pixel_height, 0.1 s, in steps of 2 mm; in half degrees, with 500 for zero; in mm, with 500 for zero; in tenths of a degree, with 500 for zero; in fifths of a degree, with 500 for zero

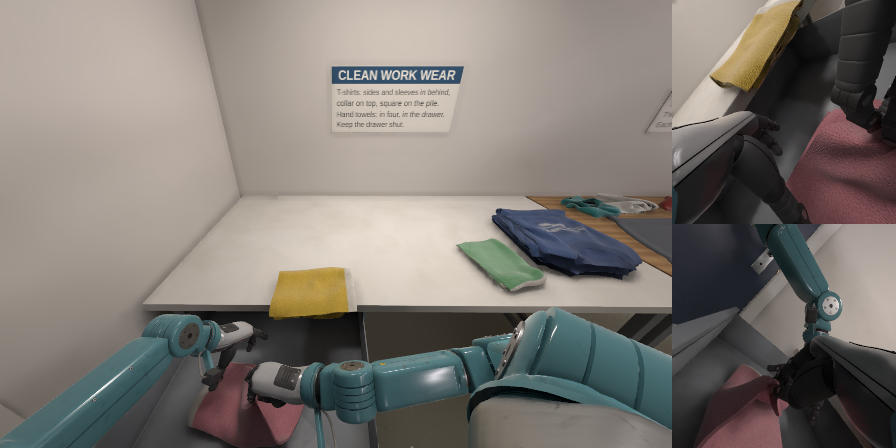R -159 524 217, -51 85 14, -82 -53 23, 0, tips 12 41 123, 22 51 126, 5 47 122. L -231 566 310, -4 100 -8, -45 -9 -89, 96, tips 9 28 115, 23 -120 117, 4 -78 125. Base. Head -45 30. Camera 1308, 0 50 87, 100 0 0

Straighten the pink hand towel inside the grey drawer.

Rt507533483i496472485m500496497 L244361368500503500500t500500500i500501501m500500500 B500500500
